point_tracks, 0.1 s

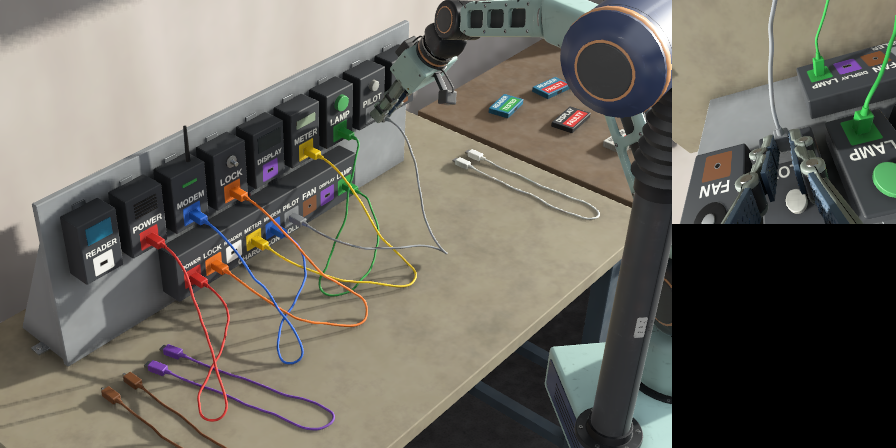R 91 -214 2003, -42 45 79, -68 43 -60, 15. Base. Camera 1209, 0 -81 -58
0: (414.1, 72.8, 1.908)
1: (389.6, 105.2, 2.013)
2: (377.6, 112.0, 1.993)
base: (0.000, 0.000, 0.000)

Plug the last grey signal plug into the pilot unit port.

0: (409.7, 71.4, 1.914)
1: (382.7, 104.6, 2.015)
2: (375.7, 108.4, 2.003)
